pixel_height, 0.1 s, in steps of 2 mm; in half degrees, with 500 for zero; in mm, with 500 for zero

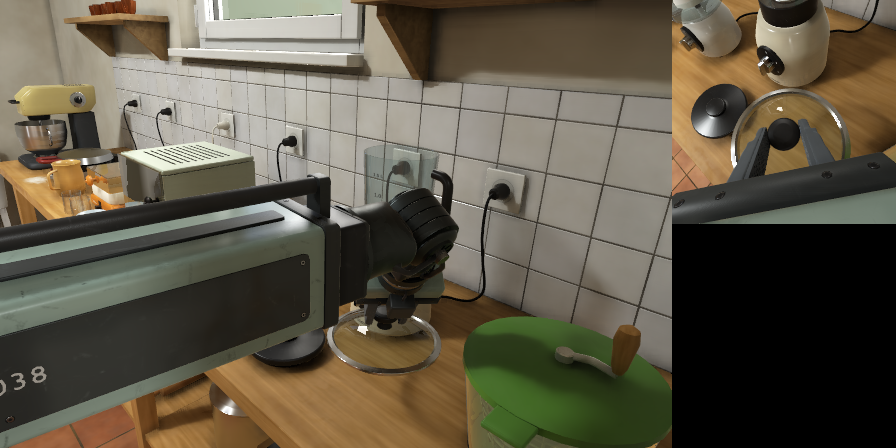R 84 385 618, -3 80 60, 100 0 5, 40. Camera 1396, 1 36 93, 100 -2 0

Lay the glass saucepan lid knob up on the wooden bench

R384328493502500500490
